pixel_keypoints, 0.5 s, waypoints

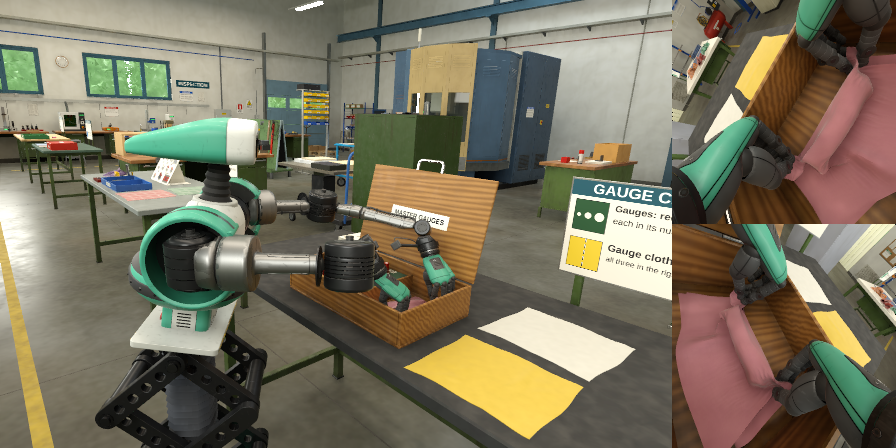R 160 259 1169, -7 95 31, 97 14 -21, 0, tips 16 33 124, 21 47 125, 7 45 125, -13 47 122, -27 49 109. L 297 233 1272, 6 91 40, -31 -36 88, 0, tips 14 -39 122, 22 -44 124, 3 -46 125, -13 -47 122, -28 -49 110. Base. Camera 573, 3 -97 -25

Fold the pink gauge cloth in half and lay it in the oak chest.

R561579500552636500560638500t502524490i498484493m499494497r500501500l500499500 L598562501595611500598616500t504480491i497513494m503507496r500500500l500500500 B500500500
